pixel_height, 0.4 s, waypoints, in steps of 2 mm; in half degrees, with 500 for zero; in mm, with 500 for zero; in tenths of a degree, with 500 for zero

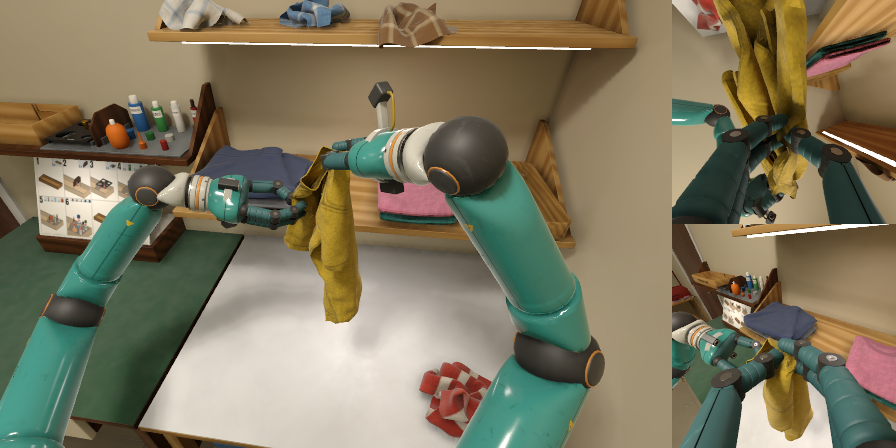R 4 227 475, -48 37 80, 86 1 51, 0, tips 0 -7 145, 12 2 147, -12 9 145. L -72 338 503, 97 23 10, -1 -34 94, 0, tips 0 5 146, 12 -4 148, -12 -4 147. Base. Camera 1601, -1 60 80, 100 1 0

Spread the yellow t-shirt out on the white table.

R340177667501487501500t500526484i500477486m500483491 L273196642500492526500t500470480i500526485m500521488 B501500500
